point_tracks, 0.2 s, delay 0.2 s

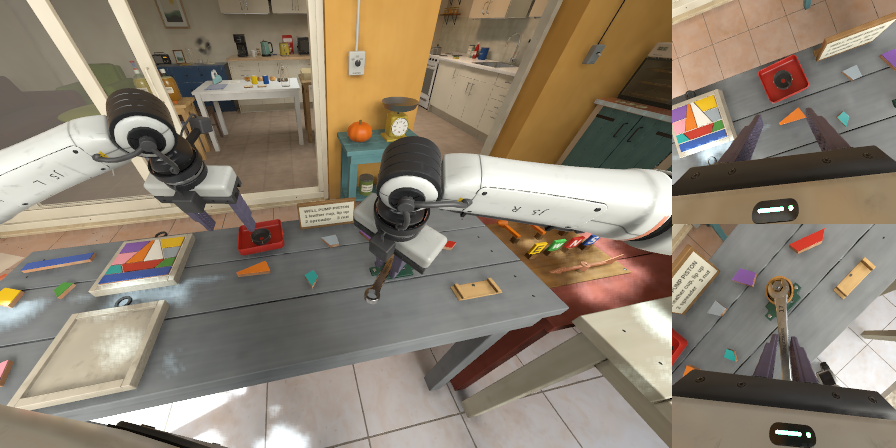R 106 85 454, 11 53 84, 71 55 -44, 22. L -236 1 501, 0 47 88, 100 1 0, 80. Base. Head 13 42. Camera 503, 0 -75 -67
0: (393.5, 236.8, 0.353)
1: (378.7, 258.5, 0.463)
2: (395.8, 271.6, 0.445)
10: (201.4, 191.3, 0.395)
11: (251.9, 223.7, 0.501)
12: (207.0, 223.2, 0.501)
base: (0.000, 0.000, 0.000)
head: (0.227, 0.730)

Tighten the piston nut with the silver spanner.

0: (385.0, 236.6, 0.358)
1: (379.3, 262.0, 0.462)
2: (386.9, 268.4, 0.453)
10: (199.2, 191.7, 0.395)
11: (250.2, 223.9, 0.501)
12: (205.4, 223.5, 0.501)
base: (0.000, 0.001, 0.002)
